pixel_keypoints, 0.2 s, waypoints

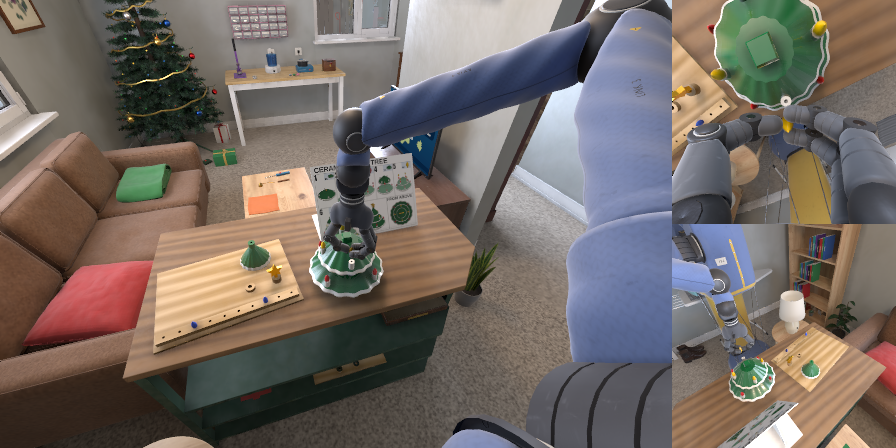R 41 81 804, 1 77 64, 97 16 -20, 0, tips 0 -13 158, 15 9 160, -15 10 160. Camera 785, 0 -76 -65

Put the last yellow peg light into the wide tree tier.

R514495515510541513517543514t500502498i500498499m500498498
